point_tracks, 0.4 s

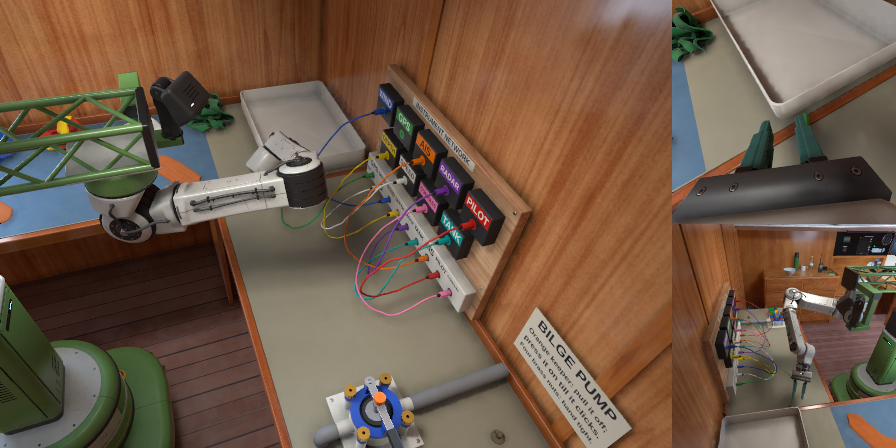R -202 -176 1525, 0 -5 100, 100 4 0, 33. Base. Camera 1865, 5 -70 -71
0: (267.5, 166.0, 1.405)
1: (264.7, 168.5, 1.525)
2: (280.9, 169.1, 1.525)
base: (0.000, 0.000, 0.000)

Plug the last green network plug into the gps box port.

0: (281.0, 172.8, 1.441)
1: (275.8, 174.1, 1.560)
2: (291.7, 174.7, 1.562)
